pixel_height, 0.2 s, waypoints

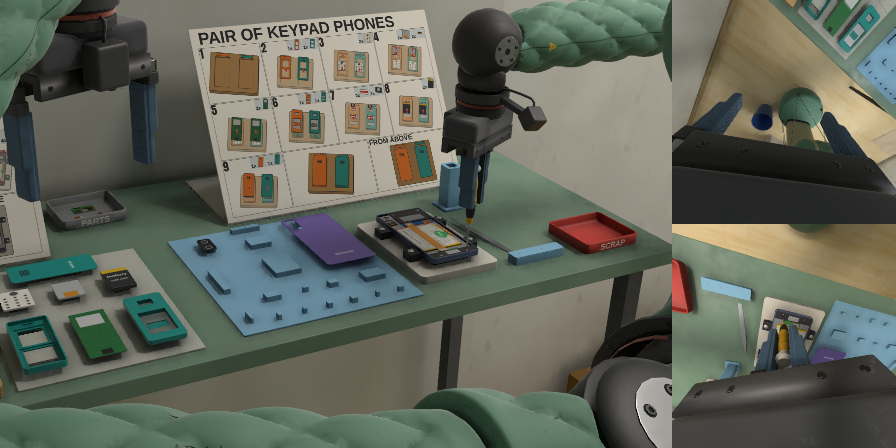R 195 499 1217, -1 100 1, -58 0 -82, 15. L -204 302 785, 0 100 0, 64 0 77, 110. Camera 604, 1 41 91, 100 -3 0

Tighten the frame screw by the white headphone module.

R470197102500555500486 L088165302500500500500
